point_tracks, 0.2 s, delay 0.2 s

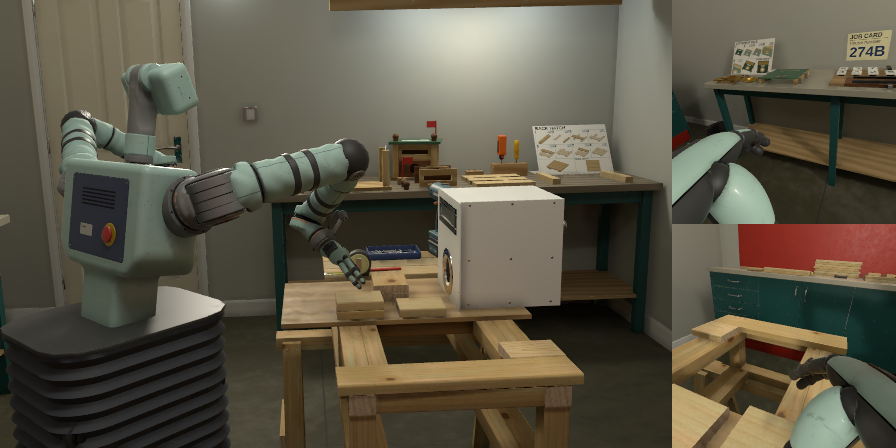R 58 129 1649, 67 73 17, 4 18 -98, 81, tips 13 -19 99, 17 98 99, 3 98 101. L -671 -42 2104, -44 70 56, 67 -16 73, 81, tips 13 31 89, 17 -110 90, 3 -111 91. Base. Camera 1337, -3 -98 -20
0: (325.8, 240.4, 1.629)
1: (357.4, 270.9, 1.699)
2: (360.6, 281.8, 1.600)
3: (0.013, -0.019, 0.099)
4: (0.017, 0.098, 0.099)
5: (0.003, 0.098, 0.101)
10: (128.2, 180.6, 2.036)
11: (132.2, 206.9, 2.140)
12: (102.9, 211.7, 2.067)
13: (0.013, 0.031, 0.089)
14: (0.017, -0.110, 0.090)
15: (0.003, -0.111, 0.091)
base: (0.000, 0.000, 0.000)

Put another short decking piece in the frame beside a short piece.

0: (323.5, 240.8, 1.633)
1: (355.0, 271.2, 1.703)
2: (358.1, 282.3, 1.604)
3: (0.012, -0.019, 0.099)
4: (0.017, 0.097, 0.100)
10: (128.3, 180.5, 2.036)
11: (132.3, 206.8, 2.140)
12: (102.9, 211.6, 2.067)
